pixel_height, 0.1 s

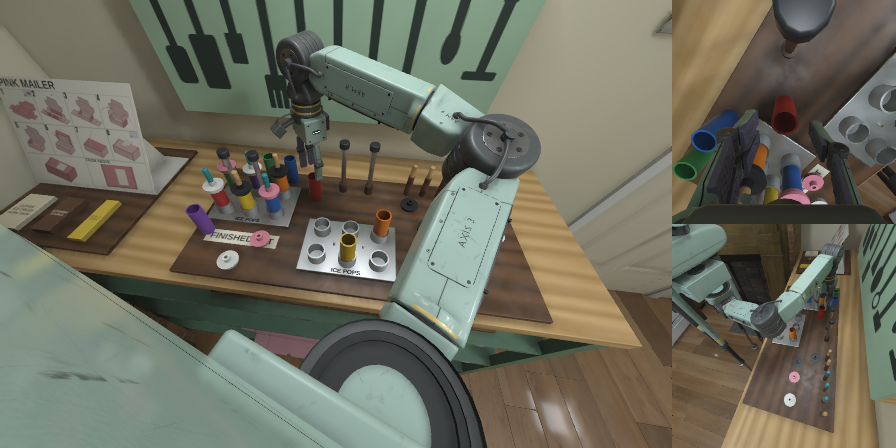R -62 381 493, 0 100 0, 48 0 -87, 58. Base. Head 26 52. Camera 514, 0 79 62, 100 0 0

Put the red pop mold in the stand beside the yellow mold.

R313175103500500500500
